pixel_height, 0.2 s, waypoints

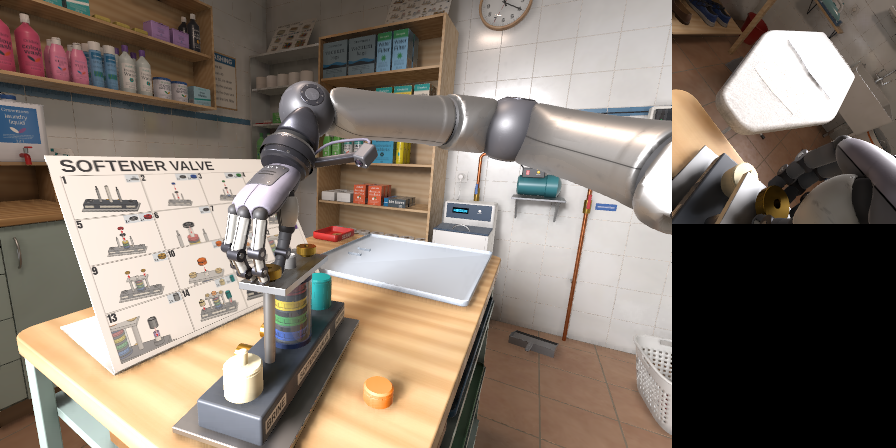R -69 119 343, 1 100 2, -45 2 -89, 20, tips 13 25 104, 18 57 105, 3 57 105, -11 52 102. Base. Camera 271, 0 19 98, 100 -3 0

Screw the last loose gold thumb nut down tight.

R269267152499564501486t501512496i499493498m500496498r500500500 B500500500
